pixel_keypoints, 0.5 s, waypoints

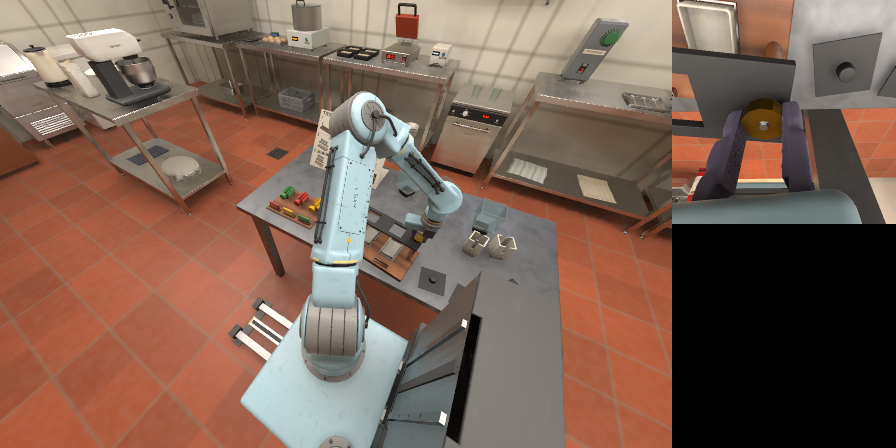R 299 51 770, 0 65 76, 94 26 -22, 29. Base. Camera 778, 0 -65 -76

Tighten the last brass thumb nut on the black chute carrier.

R597486497582520495589524499 B500500500
